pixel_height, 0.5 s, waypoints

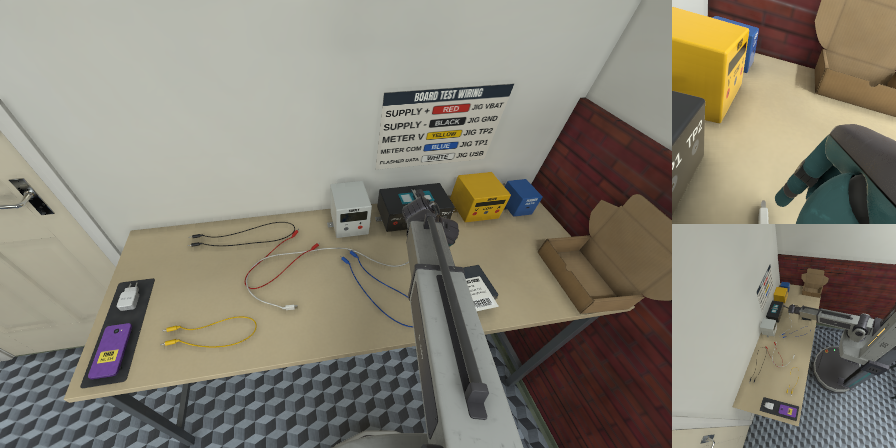R 347 786 706, 3 93 37, 99 1 -10, 7, tips 16 29 122, 15 65 123, 7 36 86, -8 32 79, -18 32 70. Base. Head 0 46. Camera 849, 0 72 69, 100 0 0

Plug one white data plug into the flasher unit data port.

R437236059497578500501t501500500i500500500m500500500r500500500l500500500 B500499500 E499500
